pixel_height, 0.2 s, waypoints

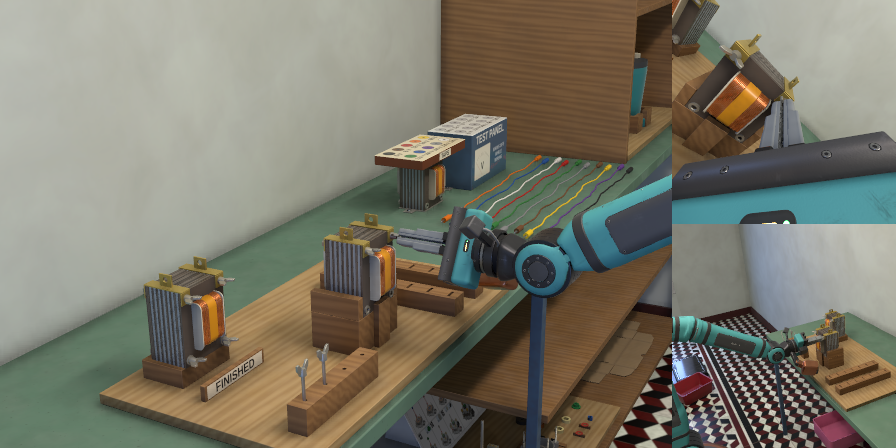R 95 471 1356, -86 -1 52, 26 -87 42, 2. Base. Camera 653, -1 31 95, 100 3 0

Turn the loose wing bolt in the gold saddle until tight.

R406237182433499540498 B500500500
